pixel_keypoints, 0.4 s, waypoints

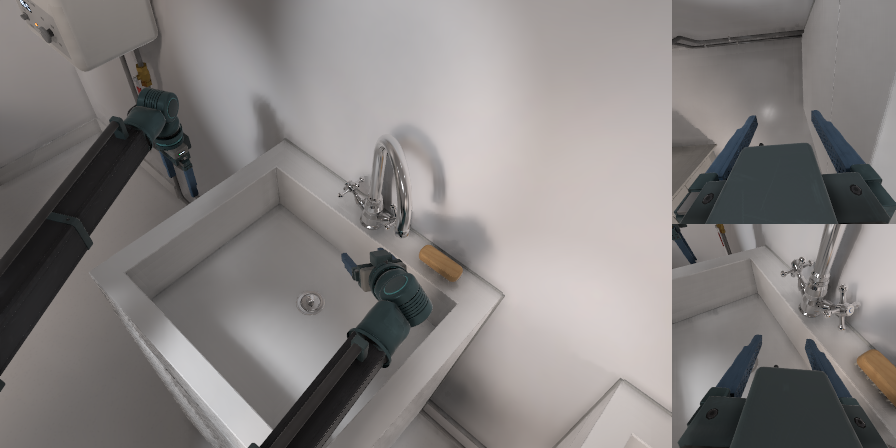R 56 64 1037, -23 -23 95, 97 -13 20, 64. L -375 -103 1268, -2 61 79, 73 56 -41, 80. Camera 1048, 2 -61 -79

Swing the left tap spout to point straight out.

R585574430537509406580496408 L336383500
